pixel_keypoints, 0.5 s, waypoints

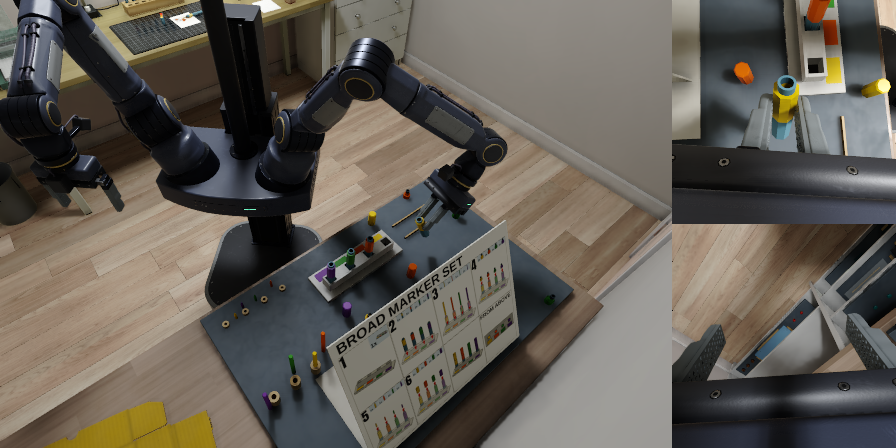R -526 -46 853, -2 62 79, 100 8 -4, 110. L 214 -5 962, -51 73 46, -50 -68 53, 19. Base. Camera 1726, 2 -62 -78

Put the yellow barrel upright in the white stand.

R227405500228463500286470500 L590437550550485496559498501 B500500500
